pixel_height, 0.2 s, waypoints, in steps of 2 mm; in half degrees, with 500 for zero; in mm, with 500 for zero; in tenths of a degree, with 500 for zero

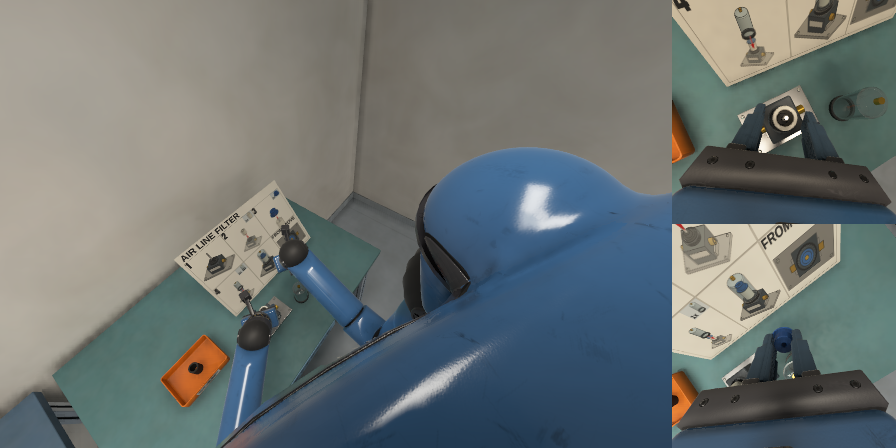R -162 754 400, -24 90 36, 88 5 47, 23. L -234 818 254, -18 84 52, 94 0 33, 50. Base. Camera 1763, 0 80 60, 100 0 0

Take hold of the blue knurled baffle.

R283269504494491491477 L261314484500499500500 B500500500
